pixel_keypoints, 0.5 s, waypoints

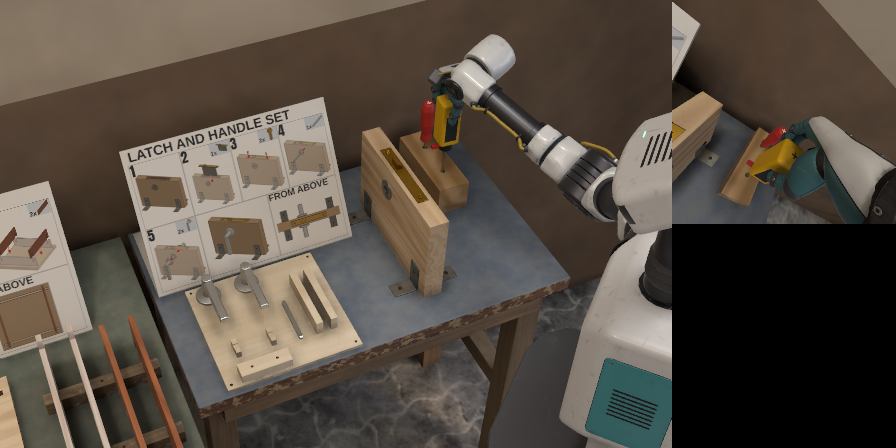R 228 -229 2025, 0 70 71, -38 -66 65, 35, tips 19 22 124, 24 72 125, 6 72 125, -11 43 56, -22 41 51. Base. Camera 1498, 0 -71 -71

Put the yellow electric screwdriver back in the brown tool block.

R615280512614359514605341509t503540484i498479494m499481492r500500500l501500501 B500500500
